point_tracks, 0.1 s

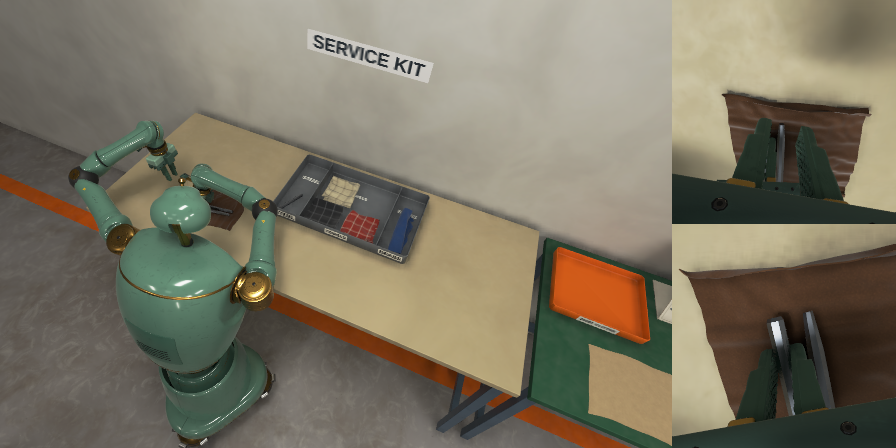R -565 -68 1618, -29 56 78, 23 -75 62, 13. L -662 -197 1550, 5 66 75, 41 -70 58, 23. Base. Camera 1287, 7 -62 -78
0: (201.1, 188.9, 1.524)
1: (198.8, 209.7, 1.607)
2: (202.4, 203.9, 1.628)
10: (158.7, 150.3, 1.460)
11: (174.1, 170.8, 1.563)
12: (166.9, 177.6, 1.537)
base: (0.000, 0.000, 0.000)

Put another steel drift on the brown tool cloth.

0: (201.3, 189.7, 1.528)
1: (199.5, 209.7, 1.613)
2: (202.3, 205.1, 1.630)
10: (158.7, 150.3, 1.460)
11: (174.1, 170.8, 1.562)
12: (166.9, 177.6, 1.537)
